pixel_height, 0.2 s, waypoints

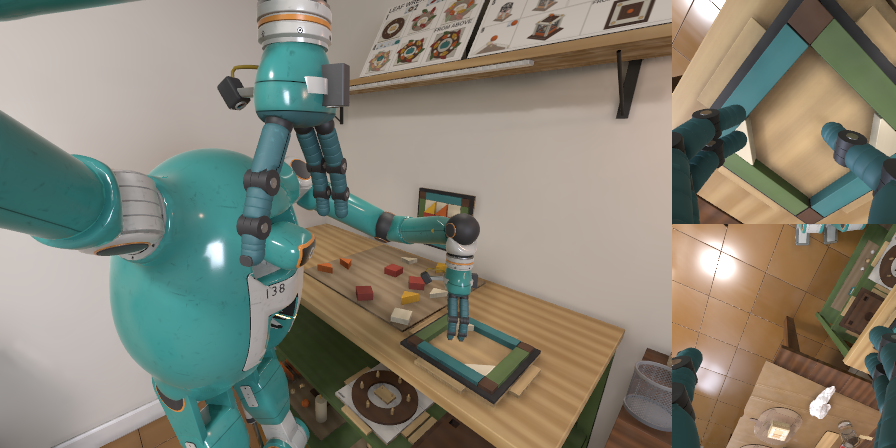R -33 83 292, 0 100 0, 39 0 92, 126, tips 0 -75 146, 12 74 147, -12 74 147. L 279 447 656, -1 100 -9, 22 9 97, 59, tips 0 39 145, 12 -37 146, -12 -37 146. Base. Camera 534, 0 28 96, 100 0 0

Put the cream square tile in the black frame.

R300219451 L433313089509508499501t500500500m500499500 B500500500
